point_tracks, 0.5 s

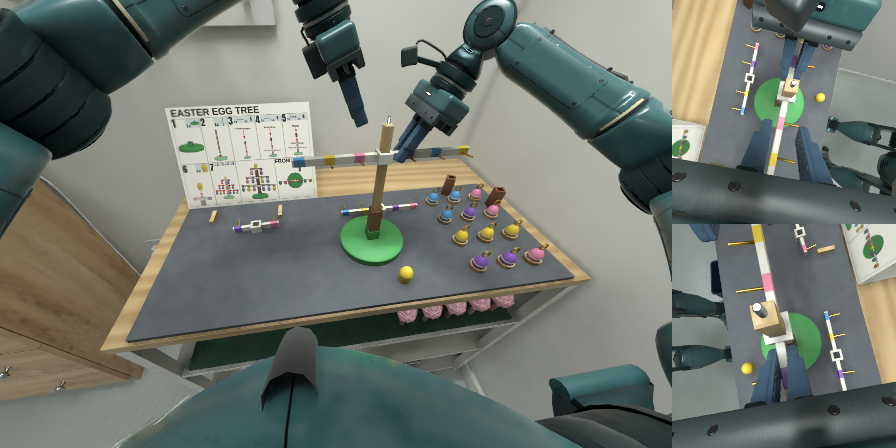R 127 -139 445, -46 68 57, -16 -69 70, 9. L 37 -186 378, 38 62 69, 15 70 -70, 28. Base. Camera 1340, 0 -72 -70
0: (443.4, 91.4, 0.376)
1: (401.7, 156.4, 0.435)
2: (396.5, 149.4, 0.455)
10: (328.3, 25.9, 0.296)
11: (359.9, 118.0, 0.362)
12: (353.7, 108.1, 0.395)
base: (0.000, 0.000, 0.000)

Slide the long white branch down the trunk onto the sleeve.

0: (430.7, 135.5, 0.429)
1: (394.3, 187.0, 0.490)
2: (391.2, 181.8, 0.504)
10: (328.4, 26.0, 0.296)
11: (359.9, 118.1, 0.362)
12: (353.8, 108.1, 0.396)
